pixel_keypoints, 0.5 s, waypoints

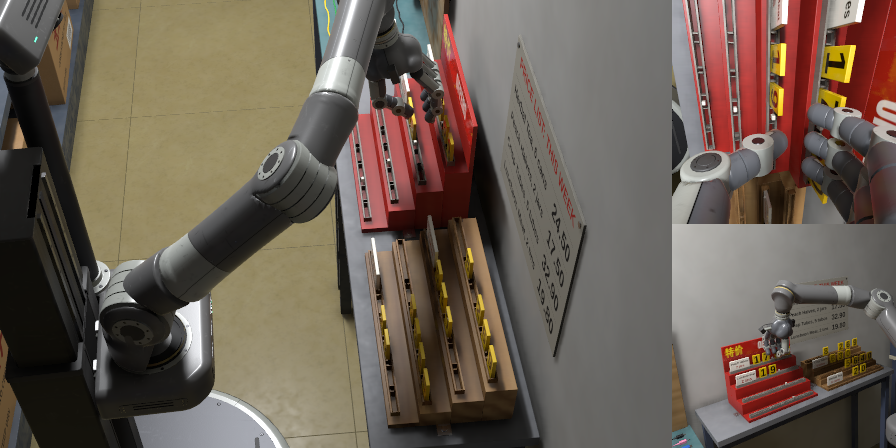R 142 -220 1893, 33 62 71, 94 -28 -19, 16, tips 0 -9 174, 30 31 178, 0 31 178, -30 31 178. Camera 1448, -2 -68 -73

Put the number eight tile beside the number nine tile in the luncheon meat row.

R587349419595425423615415422t500500501i500500500m500500501r500500500
